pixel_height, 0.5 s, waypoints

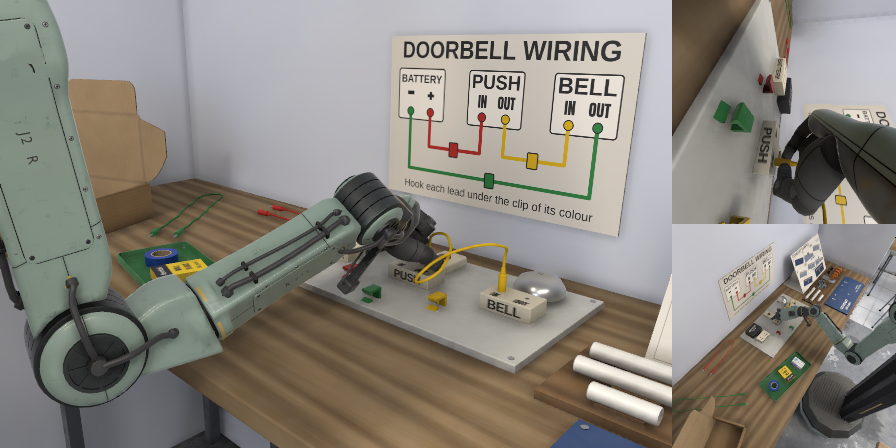R 154 328 897, 72 60 33, -30 -16 94, 0, tips 22 44 128, 25 68 130, 8 54 76, -13 51 67. Camera 377, 0 29 96, 100 0 0

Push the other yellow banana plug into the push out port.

R433261044500482501500t504519488i505480488m500499501r500500500
